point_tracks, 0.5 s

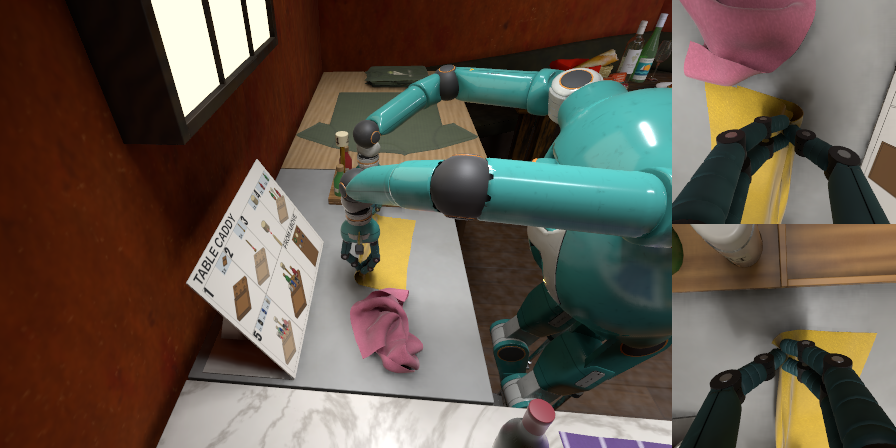R 104 -48 1152, 10 80 59, 99 -1 -16, 0, tips 0 -7 145, 12 4 146, -12 4 147. L 66 103 956, 10 79 61, -99 1 15, 0, tips 0 9 145, 12 -3 146, -12 -1 147. Base. Camera 711, -4 -79 -61
0: (368.0, 171.5, 1.081)
1: (366.8, 206.9, 1.153)
2: (373.5, 206.8, 1.150)
3: (0.000, -0.007, 0.145)
4: (0.012, 0.004, 0.146)
5: (-0.012, 0.004, 0.147)
10: (358.8, 226.7, 0.884)
11: (357.7, 264.7, 0.958)
12: (365.8, 264.8, 0.955)
13: (0.000, 0.009, 0.145)
14: (0.012, -0.003, 0.146)
15: (-0.012, -0.001, 0.147)
base: (0.000, 0.000, 0.000)

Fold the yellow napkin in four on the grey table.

0: (382.5, 147.8, 1.035)
1: (390.1, 185.7, 1.103)
2: (397.0, 184.1, 1.097)
3: (0.000, 0.009, 0.137)
4: (0.012, -0.007, 0.141)
5: (-0.012, -0.008, 0.141)
10: (376.9, 201.1, 0.836)
11: (386.5, 242.9, 0.906)
12: (394.9, 241.3, 0.900)
13: (0.000, -0.007, 0.138)
14: (0.012, 0.007, 0.141)
15: (-0.012, 0.011, 0.140)
